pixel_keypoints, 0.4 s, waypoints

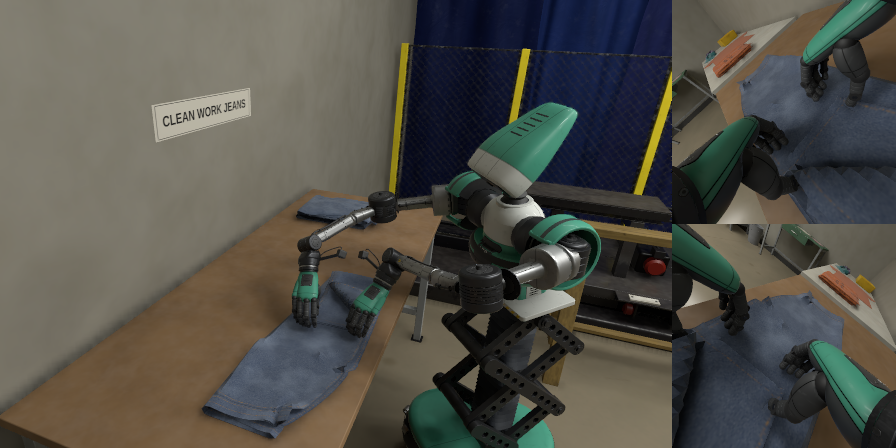R -65 281 1366, 9 93 35, -14 36 -92, 47, tips 15 16 124, 21 78 125, 4 78 125, -13 78 121, -28 80 110. L 67 297 1336, -14 88 45, 65 -26 72, 48, tips 15 -15 124, 21 -78 125, 4 -78 125, -12 -78 122, -28 -81 109. Base. Camera 1620, 4 -92 -39

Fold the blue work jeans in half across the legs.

R470582481478625486473646479t500499500i500500500m500500500r500500500l500500500 L526604488528647490512662484t500501500i500499500m500499500r500500500l500500500
